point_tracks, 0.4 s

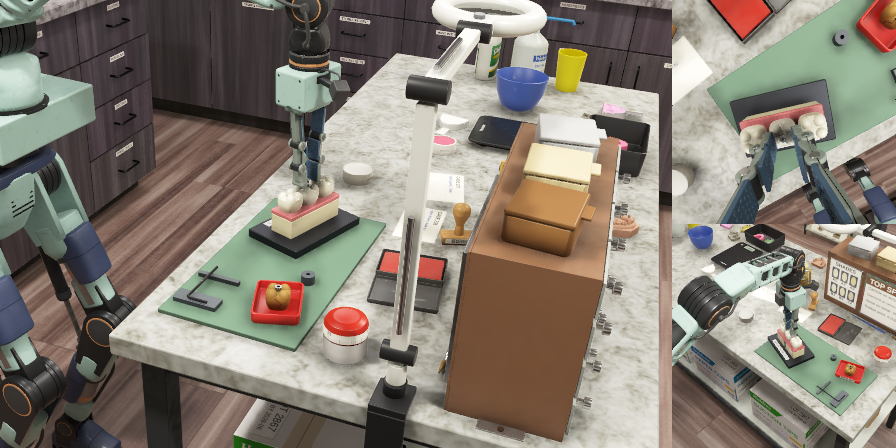R -49 -88 1353, -4 88 48, -61 36 -71, 23. Base. Camera 701, 5 -87 -48
0: (307.2, 102.2, 1.295)
1: (313.9, 166.3, 1.368)
2: (297.6, 174.4, 1.338)
base: (0.000, 0.000, 0.000)

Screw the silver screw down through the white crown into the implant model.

0: (307.2, 102.2, 1.295)
1: (309.7, 168.4, 1.360)
2: (302.1, 172.1, 1.346)
